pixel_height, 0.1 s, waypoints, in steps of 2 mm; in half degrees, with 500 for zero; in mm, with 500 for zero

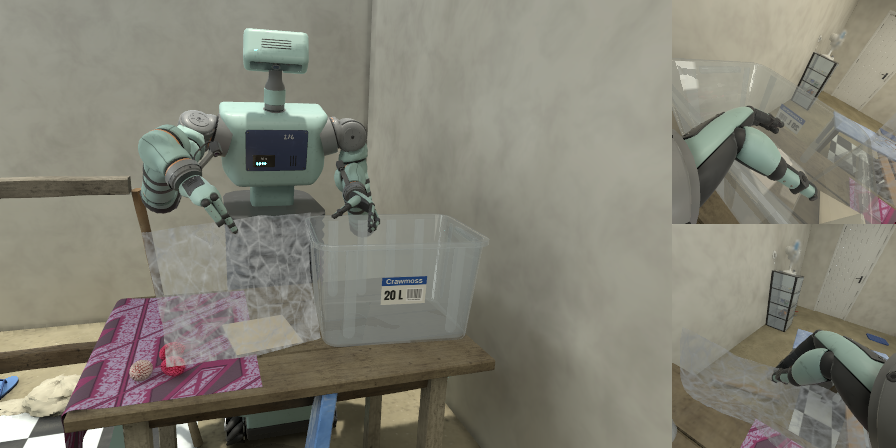R -181 206 780, 55 83 11, 29 -7 -95, 0, tips 11 36 105, 14 44 106, 5 38 53. L 47 267 1100, -46 44 -77, -88 -15 44, 81, tips 13 10 103, 18 -89 104, 3 -89 105. Camera 1109, 0 24 97, 100 -2 0

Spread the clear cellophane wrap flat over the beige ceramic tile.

R232226452t503513495i503486495m500500500 L352220420500500500500
